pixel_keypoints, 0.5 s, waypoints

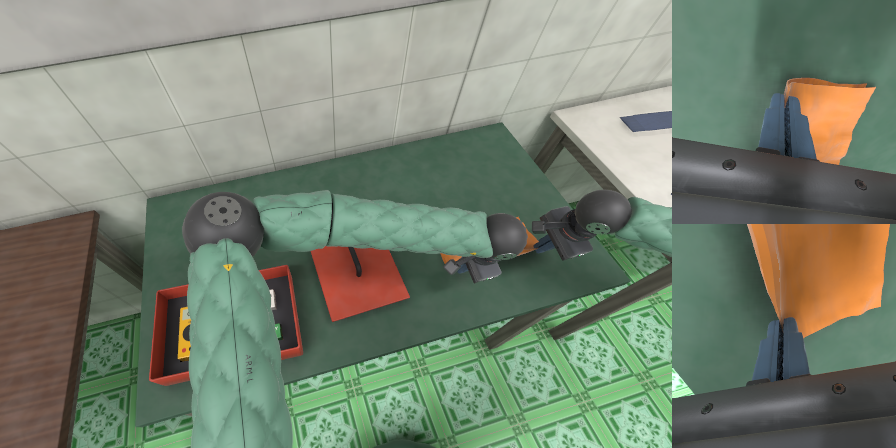R 522 59 855, -2 40 92, -24 -89 38, 2. L 311 107 830, -1 40 92, -24 -89 38, 2. Base. Camera 801, -3 -55 -84

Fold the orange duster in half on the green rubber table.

R739533496708562498703546500 L649566496625576500630593498 B500500500
